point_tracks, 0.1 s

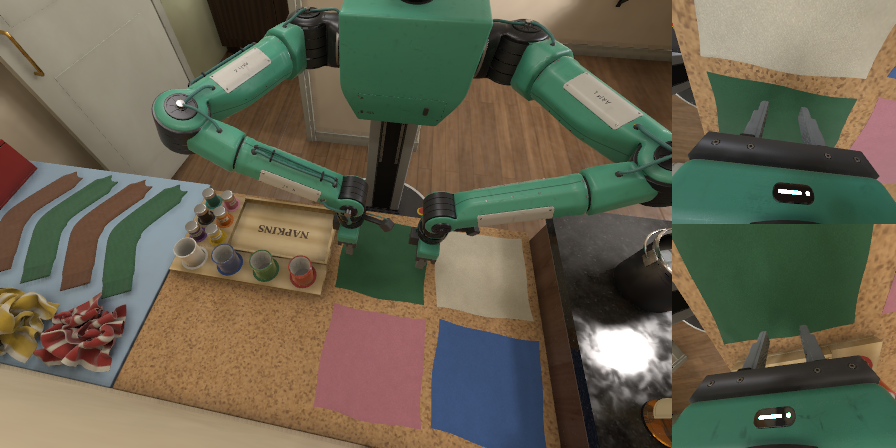R 43 50 872, 4 53 85, -23 83 -51, 46. L 229 86 851, 3 53 85, -22 83 -51, 45. Base. Camera 817, -3 -53 -85
0: (350.3, 217.3, 0.771)
1: (352.8, 231.0, 0.889)
2: (348.0, 251.3, 0.856)
10: (429.7, 232.5, 0.749)
11: (418.7, 265.6, 0.834)
12: (420.8, 244.3, 0.867)
base: (0.000, 0.000, 0.000)

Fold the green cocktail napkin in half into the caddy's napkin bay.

0: (350.1, 217.6, 0.773)
1: (352.6, 231.2, 0.891)
2: (347.8, 251.5, 0.857)
10: (429.8, 232.5, 0.749)
11: (418.7, 265.6, 0.834)
12: (420.8, 244.3, 0.867)
